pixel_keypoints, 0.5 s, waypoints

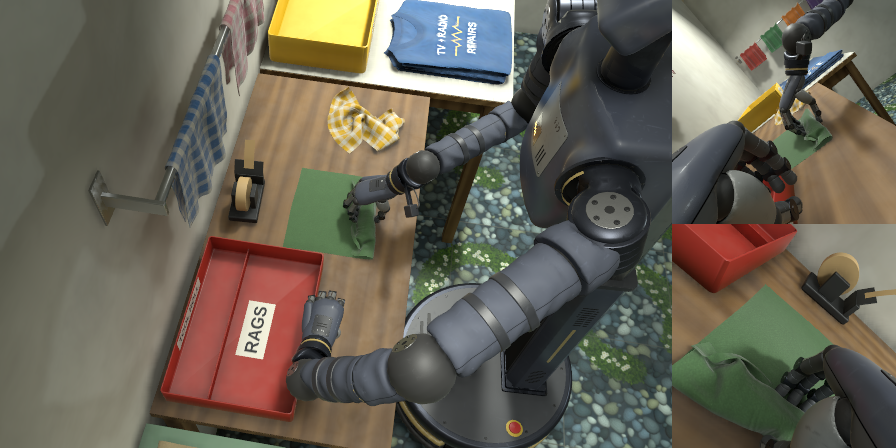R 73 -16 1569, -6 54 84, -99 -10 0, 38, tips 16 20 124, 21 73 125, 4 72 124, -13 71 122, -28 70 110. L -3 188 1343, 7 6 100, -20 98 -5, 11, tips 15 -34 124, 21 -60 125, 4 -60 125, -12 -60 121, -28 -63 110. Base. Camera 2099, 3 -54 -84

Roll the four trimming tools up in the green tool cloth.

R534447503538491503520489503t501523494i500487497m500496499r500495499l500500500 L493641501495647500499621501t500500500i500501500m500500500r500499500l500500500
